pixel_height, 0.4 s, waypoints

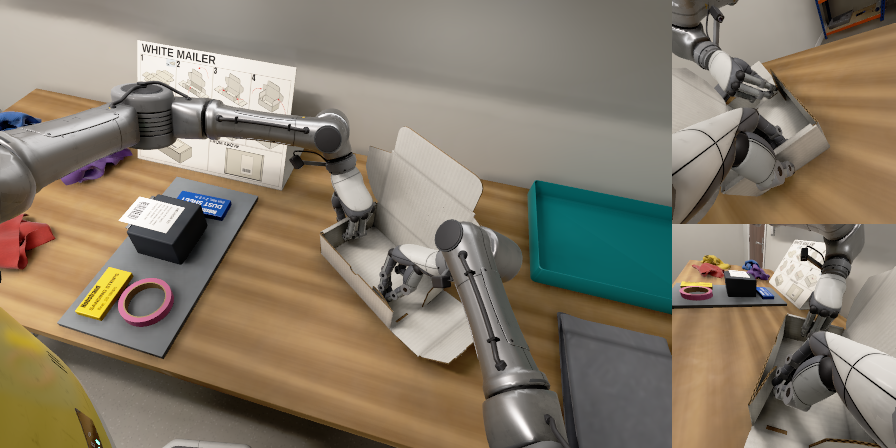R 124 702 430, -33 92 -21, -52 1 85, 0, tips 18 44 133, 26 55 135, 7 53 135, -11 45 65. L 44 713 602, -5 100 7, -58 -8 81, 3, tips 17 -42 133, 27 -61 135, 8 -61 133, -11 -47 60. Base. Camera 754, 2 76 65, 100 -3 0

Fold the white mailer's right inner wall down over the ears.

R409297056500500500500t500501500i500498499m500500500 L345229039500500500497t511464480i496516493m497519488r500500500 B500500500
